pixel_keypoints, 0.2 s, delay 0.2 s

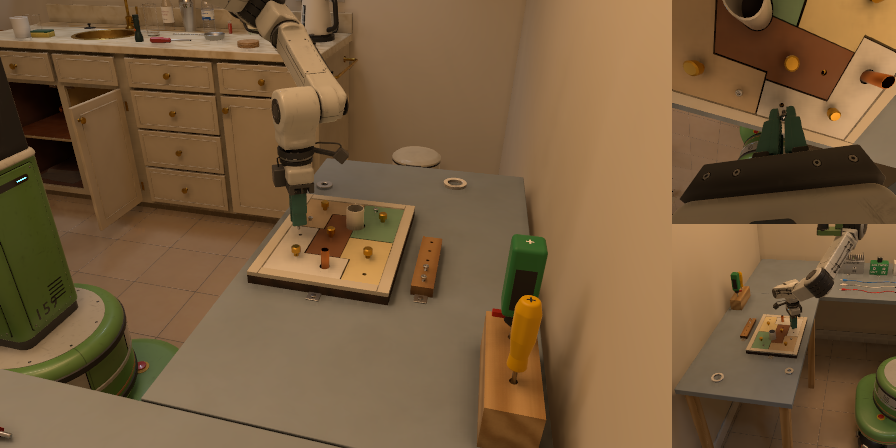R -76 -13 1048, 0 88 48, 26 46 -85, 10. Base. Camera 560, 0 -88 -48

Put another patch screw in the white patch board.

R460410503461489499463496507 B500500500
